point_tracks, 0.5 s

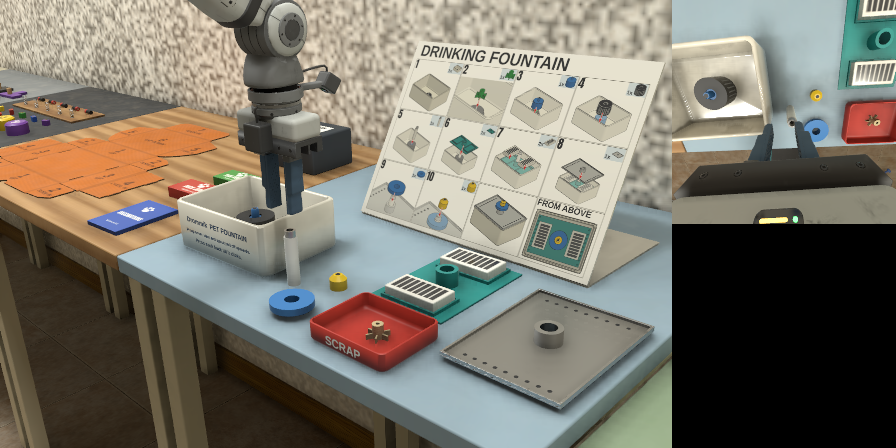R -69 -30 983, 5 93 37, 72 23 -66, 30. Camera 444, -6 -93 -37
0: (276.1, 111.0, 0.939)
1: (270.4, 196.3, 1.000)
2: (295.8, 204.1, 0.967)

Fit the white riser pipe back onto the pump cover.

0: (280.7, 120.8, 0.931)
1: (274.8, 206.4, 0.991)
2: (300.6, 214.5, 0.958)
